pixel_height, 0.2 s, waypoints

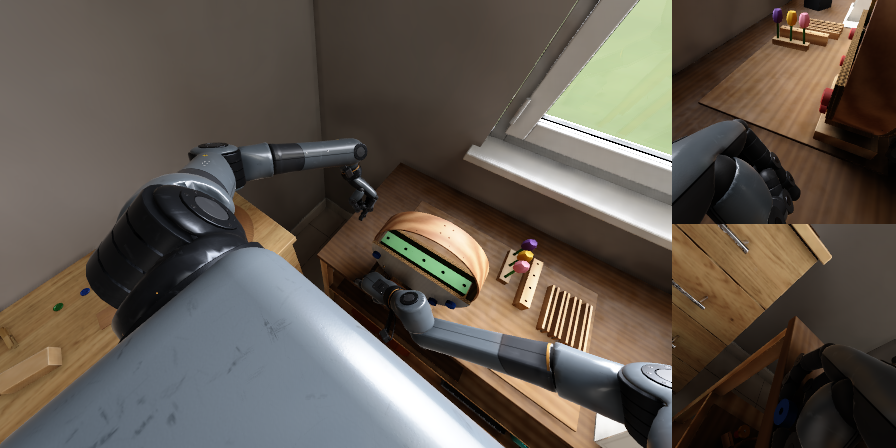R 111 734 207, 7 98 17, -69 -7 72, 13, tips 17 25 107, 26 66 109, 6 44 75, -13 40 67. L 84 631 433, -21 82 -54, -96 -28 -6, 0, tips 24 -44 81, 24 -48 124, 6 -44 75, -13 -40 67. Base. Head 40 58. Camera 735, 0 84 54, 100 0 0

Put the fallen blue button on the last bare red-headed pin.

R369290000500500500496t501502500i500495500m500500500r500500500 L360215104t501500500i500501500m500500500r500500500 B500500500
